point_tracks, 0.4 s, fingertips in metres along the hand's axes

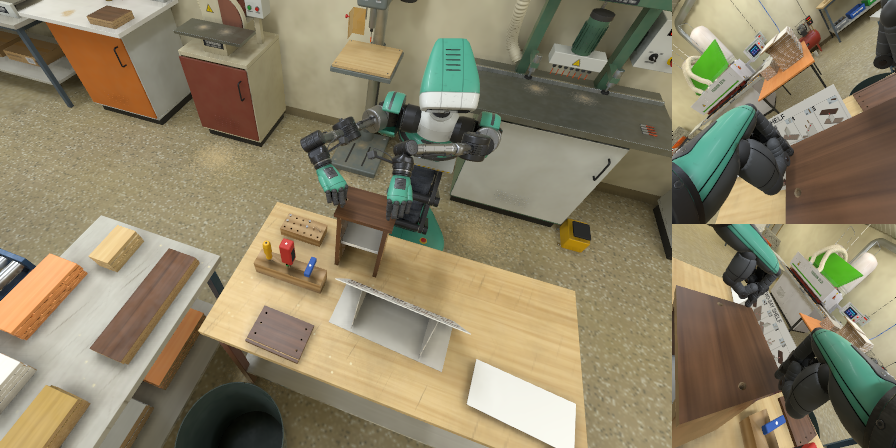R 17 -65 1124, 13 79 60, 50 47 -73, 0, tips 21 44 80, 17 47 124, 6 44 74, -10 40 66, -22 39 60. L 172 -20 1096, -8 81 58, 16 -56 81, 0, tips 21 -44 80, 18 -45 123, 6 -44 75, -10 -40 66, -22 -39 60. Base. Camera 1209, 3 -60 -80
0: (335.5, 171.5, 1.052)
1: (338.6, 202.2, 1.131)
2: (341.7, 204.8, 1.116)
3 thumb: (0.021, 0.044, 0.080)
4 index: (0.017, 0.047, 0.124)
5 middle: (0.006, 0.044, 0.074)
6 ring: (-0.010, 0.040, 0.066)
7 little: (-0.022, 0.039, 0.060)
10: (395.0, 183.9, 1.027)
11: (388.4, 215.0, 1.105)
12: (388.2, 218.4, 1.088)
13 thumb: (0.021, -0.044, 0.080)
14 index: (0.018, -0.045, 0.123)
15 middle: (0.006, -0.044, 0.075)
16 ring: (-0.010, -0.040, 0.066)
17 little: (-0.022, -0.039, 0.060)
base: (0.000, 0.000, 0.000)

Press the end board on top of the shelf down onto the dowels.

0: (335.2, 172.7, 1.054)
1: (338.3, 203.2, 1.133)
2: (341.4, 205.8, 1.119)
4 index: (0.017, 0.048, 0.124)
7 little: (-0.022, 0.038, 0.060)
10: (394.8, 185.3, 1.029)
11: (388.2, 216.2, 1.106)
12: (388.0, 219.6, 1.090)
13 thumb: (0.022, -0.045, 0.080)
14 index: (0.017, -0.046, 0.124)
16 ring: (-0.010, -0.041, 0.066)
